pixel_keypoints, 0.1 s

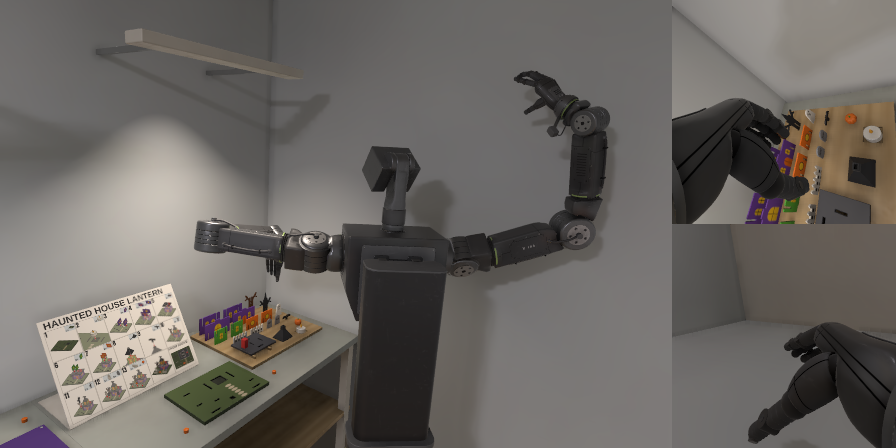R 532 -366 1184, -37 -16 92, -39 -87 -30, 81, tips 13 -10 103, 18 89 104, 3 90 105, -11 90 102, -24 88 86. L -224 199 1595, -6 98 21, 14 22 -97, 49, tips 12 -9 104, 18 -70 106, 3 -70 105, -10 -71 102, -23 -72 92. Base. Camera 818, 6 -98 -21

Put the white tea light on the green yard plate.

R721298498690332498680281498i500500500m500500500r500500500l500500500 L442531499441582495441571502t500500500i500500500m500501500r500500500l500499500 B513465444
